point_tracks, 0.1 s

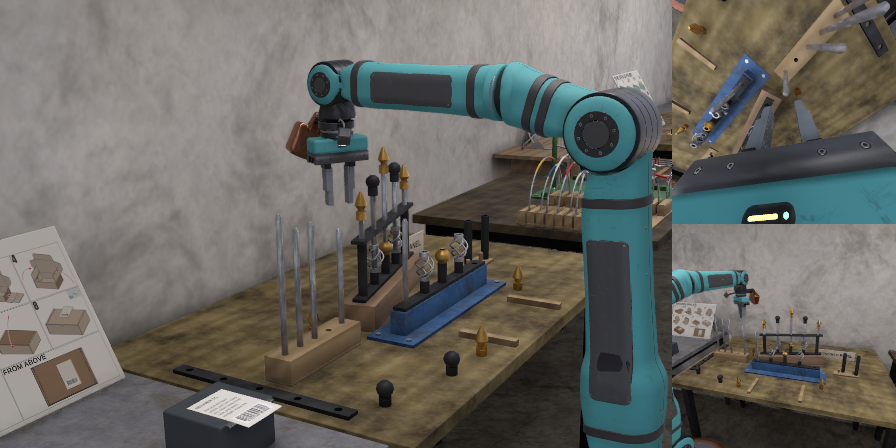R 6 -51 1685, 4 97 24, -92 12 -37, 30. Base. Camera 1410, -3 -97 -23
0: (336.1, 136.0, 1.657)
1: (350.0, 195.4, 1.694)
2: (326.4, 198.3, 1.676)
base: (0.000, 0.000, 0.000)

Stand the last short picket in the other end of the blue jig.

0: (334.6, 149.7, 1.661)
1: (348.0, 208.6, 1.700)
2: (325.0, 211.9, 1.679)
